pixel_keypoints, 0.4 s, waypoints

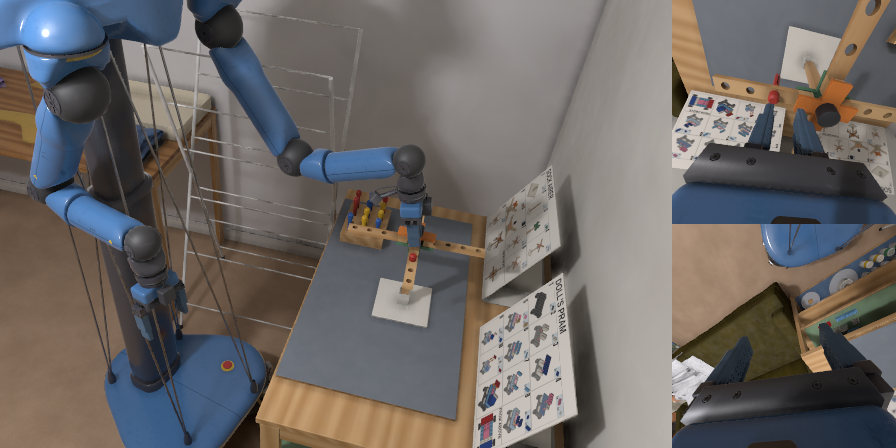R -398 224 1326, 4 83 56, 58 -48 66, 94. L 199 34 1433, 14 80 58, 21 -60 77, 30. Base. Camera 2004, 7 -78 -63

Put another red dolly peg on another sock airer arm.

R318582500310663500348621500 L570422551573471550573490547 B500500500
